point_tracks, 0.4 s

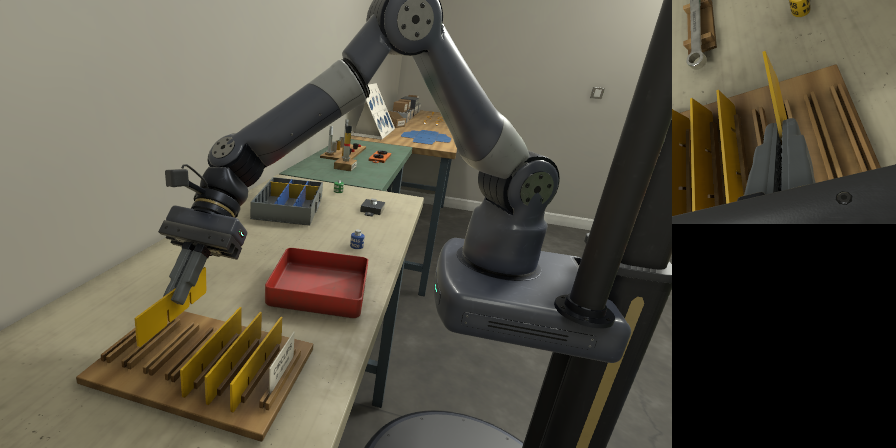R -220 96 599, -28 87 -40, -95 -19 25, 2. Base. Camera 421, 8 -93 -37
0: (209.9, 217.2, 0.646)
1: (182.4, 294.5, 0.596)
2: (168.7, 290.8, 0.601)
base: (0.000, 0.000, 0.000)

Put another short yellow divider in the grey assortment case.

0: (241.1, 178.9, 0.721)
1: (210.9, 243.4, 0.676)
2: (201.2, 240.2, 0.684)
